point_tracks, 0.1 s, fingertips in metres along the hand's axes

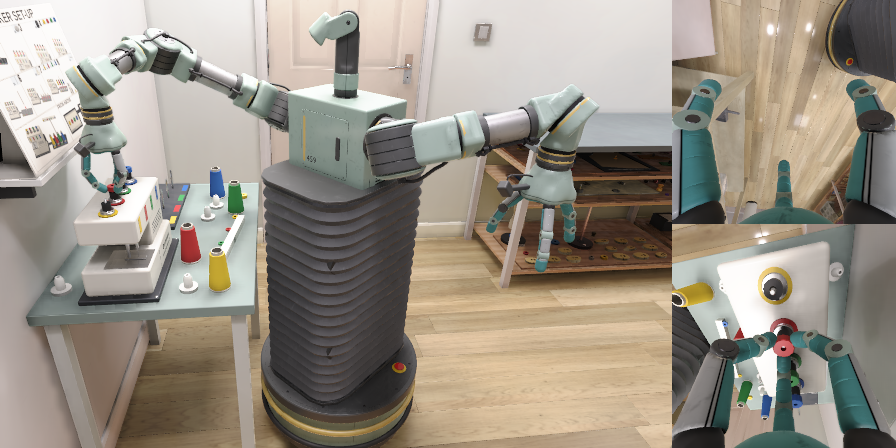R -517 -89 1100, -3 89 46, -85 -27 46, 19, tips 0 -18 146, 15 8 146, -16 9 146. L 366 32 881, -3 89 46, -75 -33 58, 142, tips 0 82 147, 71 -41 147, -71 -41 147. Base. Camera 698, 3 -89 -46
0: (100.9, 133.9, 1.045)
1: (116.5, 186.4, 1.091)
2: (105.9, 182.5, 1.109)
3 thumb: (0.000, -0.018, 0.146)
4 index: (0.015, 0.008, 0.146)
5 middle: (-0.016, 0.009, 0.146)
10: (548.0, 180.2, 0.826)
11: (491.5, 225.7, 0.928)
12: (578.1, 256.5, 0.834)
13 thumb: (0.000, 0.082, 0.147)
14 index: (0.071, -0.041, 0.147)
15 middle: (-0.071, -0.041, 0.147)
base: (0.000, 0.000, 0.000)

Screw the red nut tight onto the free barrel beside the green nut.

0: (101.1, 133.7, 1.044)
1: (115.9, 185.2, 1.095)
2: (106.9, 183.3, 1.103)
3 thumb: (0.000, -0.019, 0.146)
4 index: (0.016, 0.008, 0.146)
5 middle: (-0.017, 0.009, 0.146)
10: (547.9, 180.1, 0.826)
11: (491.4, 225.7, 0.928)
12: (578.0, 256.4, 0.835)
